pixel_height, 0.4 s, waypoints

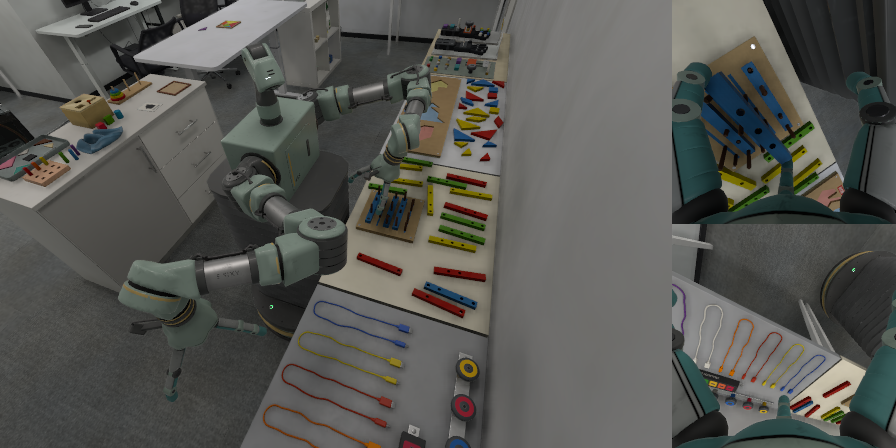R -297 641 242, 0 100 0, 36 0 93, 142, tips 0 -108 127, 96 55 129, -96 55 129. L 86 724 776, -33 94 11, -89 -35 30, 142, tips 0 80 146, 80 -40 142, -81 -41 141. Base. Camera 838, -4 75 66, 100 5 0

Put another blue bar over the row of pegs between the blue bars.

R210343197t500499499i500500500m500500500 L373188112501503500500t500500500i485503506m516503507 B500500500
